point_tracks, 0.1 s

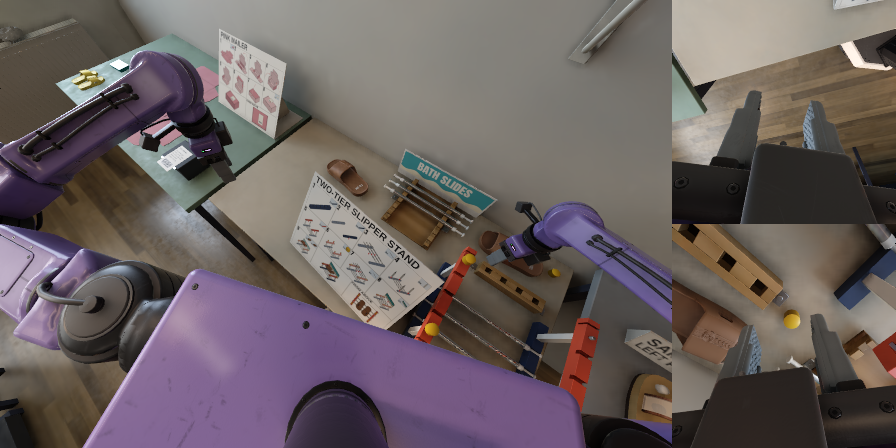R 464 95 628, 0 46 89, -98 19 -10, 46. L -266 -132 544, 0 45 89, 39 82 -42, 40. Base. Head 17 63. Camera 750, 0 -45 -89
0: (534.5, 240.1, 0.521)
1: (511.2, 254.5, 0.631)
2: (489.9, 259.4, 0.624)
10: (198.6, 127.8, 0.437)
11: (227.8, 177.9, 0.532)
12: (223.1, 160.2, 0.557)
base: (0.000, 0.000, 0.000)
head: (0.300, 1.100)

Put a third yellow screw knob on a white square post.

0: (508.3, 235.4, 0.586)
1: (490.6, 247.8, 0.697)
2: (472.3, 254.3, 0.688)
head: (0.297, 1.099)
